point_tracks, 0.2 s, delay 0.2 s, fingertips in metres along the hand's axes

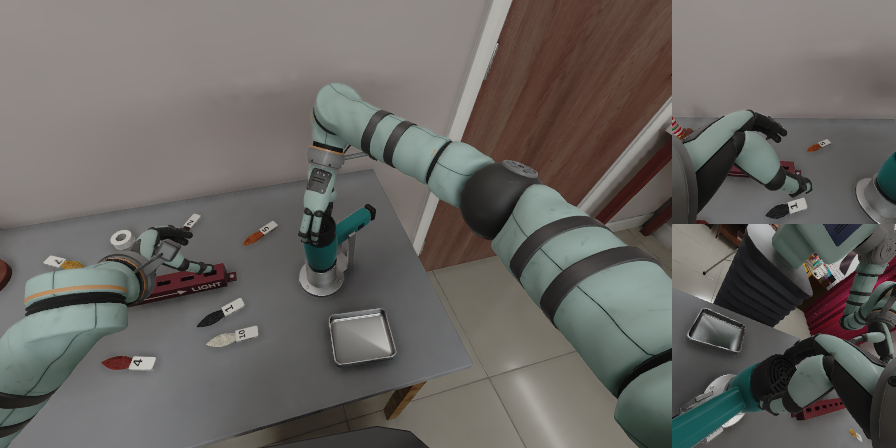R -29 5 601, -2 65 76, -38 70 -60, 52, tips 13 7 104, 18 72 105, 3 72 105. L -220 44 506, 47 17 87, 66 58 -47, 64, tips 12 -1 104, 18 -78 105, 3 -78 105. Base. Camera 644, 1 -65 -76
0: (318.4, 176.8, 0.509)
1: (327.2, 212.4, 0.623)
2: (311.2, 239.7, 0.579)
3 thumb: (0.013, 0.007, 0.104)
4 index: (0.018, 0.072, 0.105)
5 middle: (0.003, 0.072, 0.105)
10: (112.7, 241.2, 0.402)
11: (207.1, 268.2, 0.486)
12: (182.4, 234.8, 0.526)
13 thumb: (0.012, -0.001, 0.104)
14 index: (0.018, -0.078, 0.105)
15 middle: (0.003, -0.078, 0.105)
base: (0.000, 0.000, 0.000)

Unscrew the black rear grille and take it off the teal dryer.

0: (316.4, 176.3, 0.509)
1: (320.7, 214.0, 0.619)
2: (316.2, 237.4, 0.582)
3 thumb: (0.011, 0.027, 0.101)
4 index: (0.018, 0.058, 0.104)
5 middle: (0.003, 0.065, 0.104)
10: (111.9, 241.4, 0.402)
11: (206.6, 268.4, 0.485)
12: (181.9, 234.9, 0.526)
13 thumb: (0.012, 0.000, 0.105)
14 index: (0.018, -0.077, 0.106)
15 middle: (0.004, -0.078, 0.105)
